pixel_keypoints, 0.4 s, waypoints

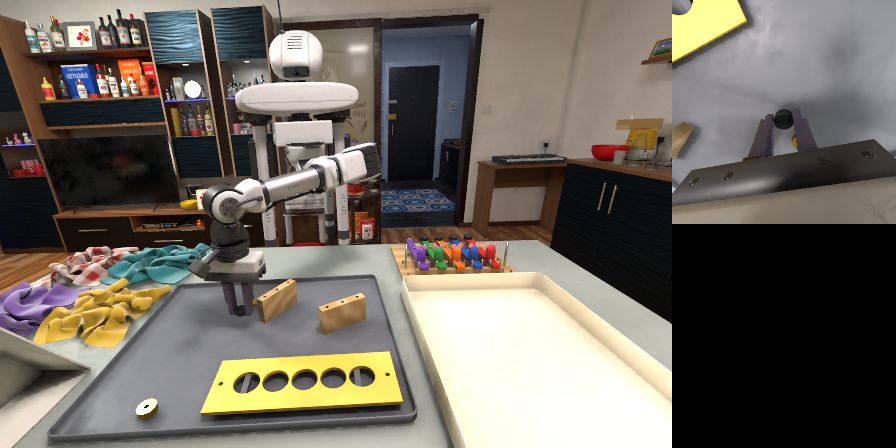R -197 174 629, 4 95 32, -99 -1 14, 25. Base. Camera 411, -4 -94 -33

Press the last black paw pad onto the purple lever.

R418489519430569521421569515
